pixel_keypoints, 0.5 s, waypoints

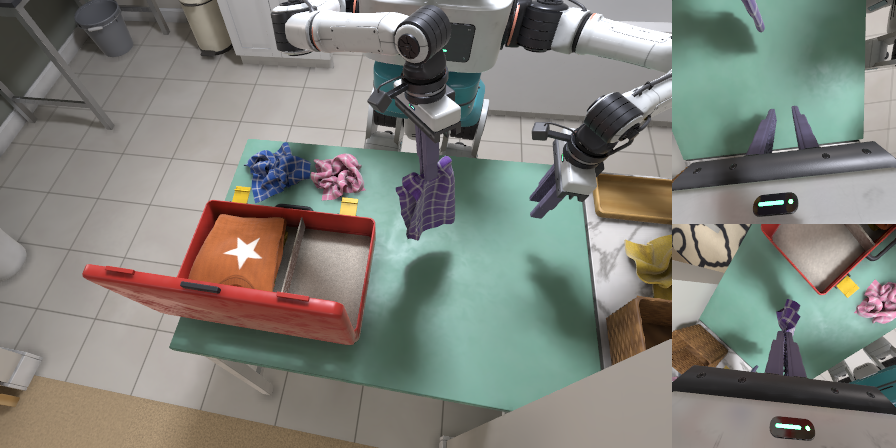R 172 -98 780, 20 64 74, -38 -65 66, 3. L 424 -40 884, -4 49 87, 19 -86 48, 30. Base. Camera 932, -9 -50 -86

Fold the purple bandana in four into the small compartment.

R587339490589424493586416489 L729419500 B500500500
